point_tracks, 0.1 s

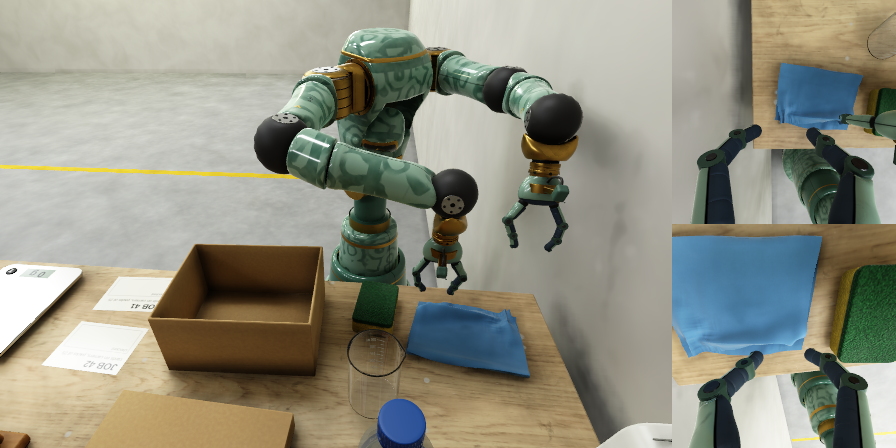R 161 103 611, 2 83 55, -98 -9 18, 32, tips 0 -22 97, 0 21 97. L 282 28 548, -5 97 22, -98 -8 15, 35, tips 0 23 96, 0 -23 96. Camera 490, -2 -83 -55
0: (445.8, 224.7, 0.545)
1: (452.4, 288.9, 0.606)
2: (419.0, 285.0, 0.615)
3: (0.000, -0.022, 0.097)
4: (0.000, 0.021, 0.097)
10: (545.0, 158.0, 0.521)
11: (510.6, 240.7, 0.552)
12: (551.4, 244.2, 0.543)
13: (0.000, 0.023, 0.096)
14: (0.000, -0.023, 0.096)

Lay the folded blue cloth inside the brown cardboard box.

0: (442.9, 239.4, 0.559)
1: (449.7, 301.0, 0.620)
2: (417.1, 296.1, 0.631)
10: (545.0, 158.2, 0.521)
11: (510.8, 240.9, 0.552)
12: (551.4, 244.3, 0.543)
